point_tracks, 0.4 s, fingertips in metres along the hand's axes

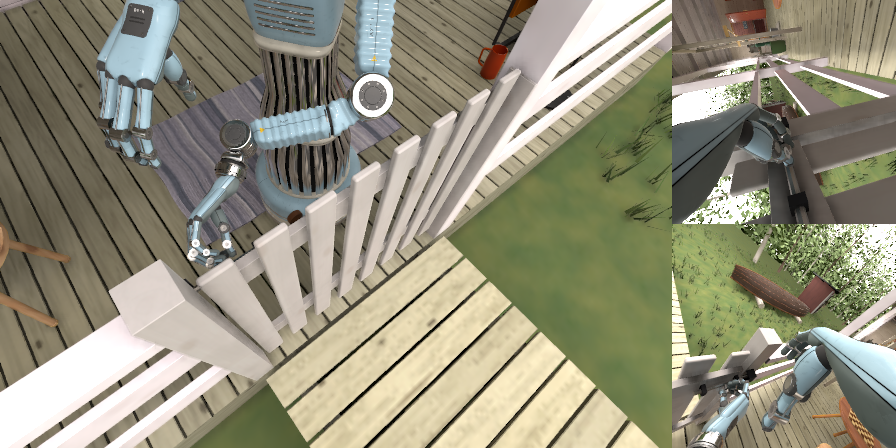R -247 -148 525, -3 46 89, -25 86 -45, 108, tips 16 23 126, 25 155 127, 7 155 127, -11 156 122, -28 156 103. L -235 64 747, 54 83 15, 77 -56 31, 10, tips 16 -75 127, 26 -103 128, 6 -101 128, -11 -97 122, -28 -100 106. Camera 1502, 3 -45 -89
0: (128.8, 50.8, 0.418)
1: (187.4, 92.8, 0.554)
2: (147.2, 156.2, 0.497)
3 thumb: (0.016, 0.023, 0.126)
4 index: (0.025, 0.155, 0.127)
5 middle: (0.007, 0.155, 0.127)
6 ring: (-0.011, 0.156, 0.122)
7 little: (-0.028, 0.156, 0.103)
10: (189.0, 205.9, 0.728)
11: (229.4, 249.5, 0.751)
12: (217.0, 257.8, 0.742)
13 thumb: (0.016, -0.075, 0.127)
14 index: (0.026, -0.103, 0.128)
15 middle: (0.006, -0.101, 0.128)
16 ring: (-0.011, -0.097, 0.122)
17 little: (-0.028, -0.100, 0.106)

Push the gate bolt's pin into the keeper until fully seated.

0: (128.7, 51.1, 0.418)
1: (187.5, 93.0, 0.554)
2: (147.3, 156.5, 0.497)
10: (174.1, 211.8, 0.718)
11: (212.9, 257.7, 0.739)
12: (204.3, 263.3, 0.733)
13 thumb: (0.018, -0.092, 0.121)
14 index: (0.024, -0.094, 0.125)
15 middle: (0.006, -0.097, 0.126)
16 ring: (-0.011, -0.097, 0.123)
17 little: (-0.028, -0.101, 0.106)
